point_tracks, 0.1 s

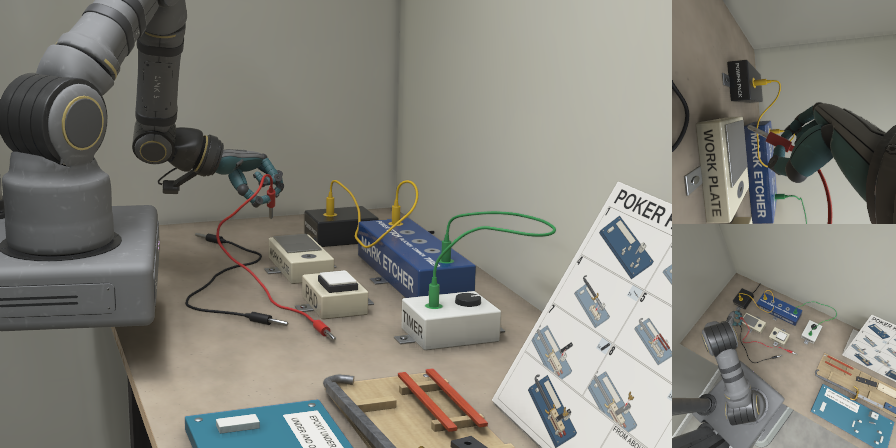R -95 -39 1780, 65 76 -2, 62 -52 59, 3, tips 15 27 90, 15 48 91, 6 38 52. Base. Camera 558, 1 -96 -27
0: (226.1, 141.3, 1.782)
1: (270.3, 202.0, 1.774)
2: (279.8, 194.6, 1.787)
3: (0.015, 0.027, 0.090)
4: (0.015, 0.048, 0.091)
5: (0.006, 0.038, 0.052)
base: (0.000, 0.000, 0.000)

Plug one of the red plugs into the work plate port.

0: (236.8, 152.1, 1.758)
1: (291.4, 202.4, 1.734)
2: (298.0, 197.3, 1.749)
3: (0.016, 0.035, 0.087)
4: (0.017, 0.040, 0.086)
